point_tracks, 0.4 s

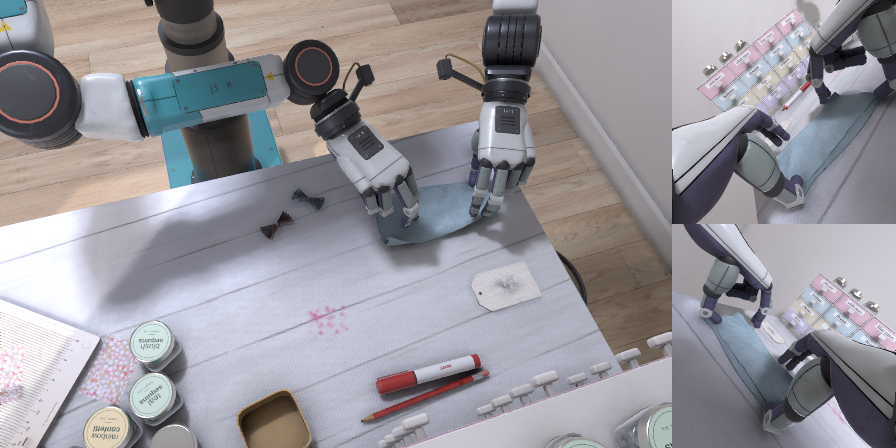R 81 -25 736, 21 69 69, 64 44 -63, 57, tips 15 8 119, 24 80 123, 6 80 123, -9 31 78, -18 32 70. L 209 -42 753, -8 77 63, 6 -63 77, 54, tips 15 -11 119, 24 -79 123, 6 -80 123, -9 -31 78, -18 -33 70. Camera 1405, 5 -48 -88
0: (379.2, 138.8, 0.653)
1: (373.0, 194.9, 0.760)
2: (410.9, 217.1, 0.712)
3: (0.015, 0.008, 0.119)
4: (0.024, 0.080, 0.123)
5: (0.006, 0.080, 0.123)
6: (-0.009, 0.031, 0.078)
7: (-0.018, 0.032, 0.070)
10: (499.4, 121.8, 0.677)
11: (472.9, 180.5, 0.782)
12: (480.7, 209.9, 0.724)
13: (0.015, -0.011, 0.119)
14: (0.024, -0.079, 0.123)
15: (0.006, -0.080, 0.123)
16: (-0.009, -0.031, 0.078)
17: (-0.018, -0.033, 0.070)

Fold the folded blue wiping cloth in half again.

0: (376.9, 135.4, 0.610)
1: (361.5, 188.2, 0.725)
2: (406.8, 218.9, 0.676)
3: (0.015, 0.005, 0.122)
4: (0.023, 0.087, 0.123)
5: (0.006, 0.087, 0.123)
7: (-0.018, 0.033, 0.071)
10: (513.6, 112.4, 0.641)
11: (484.3, 167.9, 0.752)
12: (488.6, 200.5, 0.703)
13: (0.015, -0.012, 0.122)
14: (0.024, -0.075, 0.123)
15: (0.006, -0.074, 0.123)
16: (-0.009, -0.031, 0.077)
17: (-0.018, -0.033, 0.071)
